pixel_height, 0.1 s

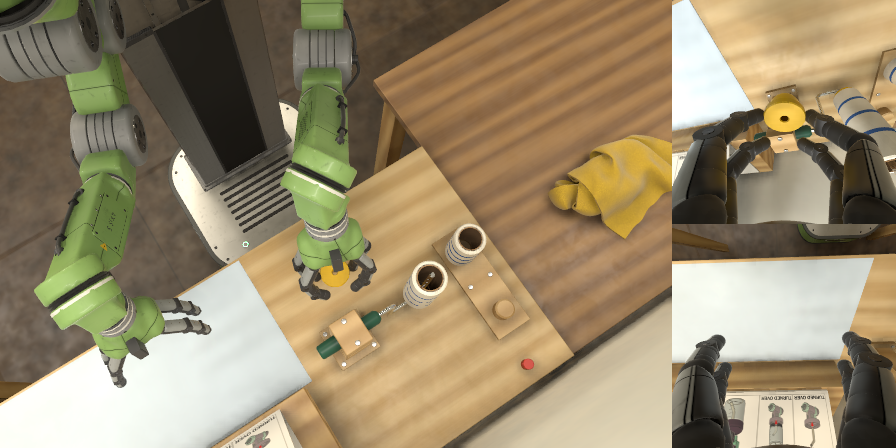R -284 975 77, 11 98 -18, 84 0 54, 126, tips 18 -74 147, 18 74 147, -18 74 147, -18 -74 147. L -6 958 177, 9 94 -33, 96 1 27, 43, tips 19 30 147, 18 -29 147, -18 -24 146, -18 24 146. Base. Camera 1135, -1 96 27, 100 1 0

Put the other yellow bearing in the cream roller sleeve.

R157344160500500500500 L361275215501500500485t500492499i500511498m500506499r500495499 B500500500
